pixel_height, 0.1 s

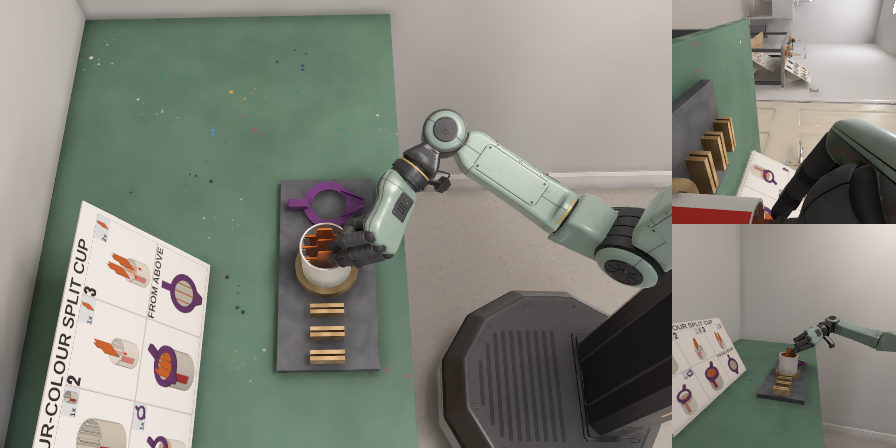R -11 1040 450, -82 56 -13, 1 -21 -98, 0, tips 19 49 148, 22 68 150, 8 54 75, -14 52 67. Camera 1181, -1 90 43, 100 1 0

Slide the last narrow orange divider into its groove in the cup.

R340249148500500500503t501489500i499506500m500498503r500499504
